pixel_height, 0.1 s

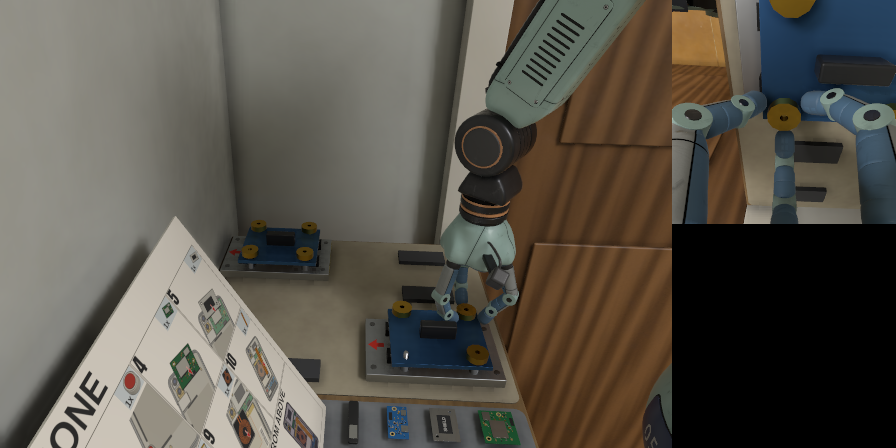R 193 469 579, 1 100 0, -87 1 49, 33, tips 0 -25 147, 21 12 146, -21 13 147. Base. Camera 519, 1 50 86, 100 -2 0

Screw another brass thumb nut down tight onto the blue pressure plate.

R466307051500500500491t500506500i496498500m504497500 B500500500
